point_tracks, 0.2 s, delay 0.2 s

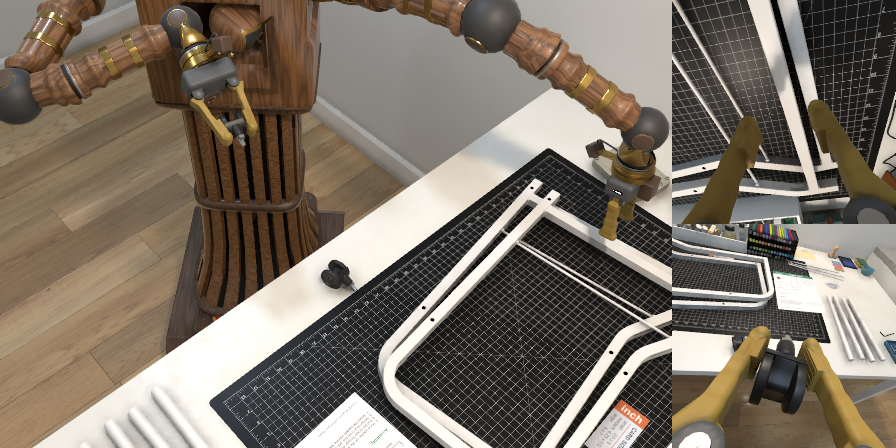R -161 -153 1238, 48 85 -20, -85 40 -35, 28. L 505 -5 1359, 6 70 71, 67 -55 49, 47. Camera 1878, 1 -65 -76
0: (203.8, 69.8, 1.262)
1: (249.7, 124.3, 1.247)
2: (223.2, 134.7, 1.230)
10: (631.2, 170.4, 1.273)
11: (625.2, 210.3, 1.375)
12: (607.0, 230.7, 1.343)

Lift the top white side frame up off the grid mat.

0: (203.7, 69.7, 1.262)
1: (246.9, 125.3, 1.245)
2: (225.9, 133.6, 1.231)
10: (630.3, 178.9, 1.289)
11: (625.4, 218.2, 1.390)
12: (607.4, 238.7, 1.357)
